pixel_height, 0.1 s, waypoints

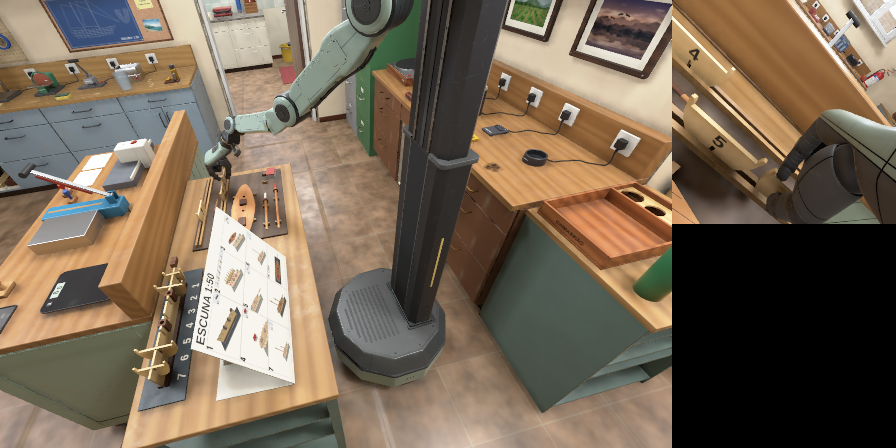R -553 732 1127, -4 98 17, -98 0 -20, 8, tips 20 37 149, 21 75 150, 8 53 90, -13 49 80. Base. Camera 796, -5 68 73, 100 7 0

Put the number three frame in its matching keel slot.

R222176065499501499492t500506500i500495500m500500499r500500500 B500500500
